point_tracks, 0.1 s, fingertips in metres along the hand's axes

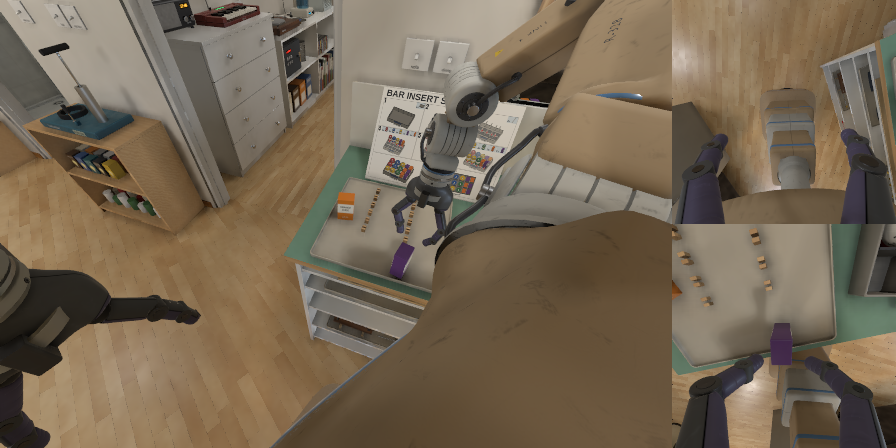R 180 23 612, -8 75 66, 81 43 -39, 47, tips 0 -32 146, 0 32 147. L -219 148 270, 0 67 74, 64 -57 51, 126, tips 0 75 146, 0 -74 147. Base. Head -50 48. Camera 610, 0 -67 -75
0: (429.0, 190.1, 0.533)
1: (399.6, 226.8, 0.625)
2: (426.5, 239.8, 0.599)
3 thumb: (0.000, -0.032, 0.146)
4 index: (0.000, 0.032, 0.147)
10: (13.7, 322.5, 0.180)
11: (186.7, 314.9, 0.307)
12: (31.5, 439.4, 0.232)
13 thumb: (0.000, 0.075, 0.146)
14 index: (0.000, -0.074, 0.147)
base: (0.000, 0.000, 0.000)
head: (-0.872, 0.838)

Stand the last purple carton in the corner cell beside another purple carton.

0: (423.1, 196.0, 0.532)
1: (394.2, 232.3, 0.623)
2: (421.3, 244.9, 0.599)
10: (14.7, 321.9, 0.181)
11: (187.1, 314.5, 0.307)
12: (32.4, 438.8, 0.232)
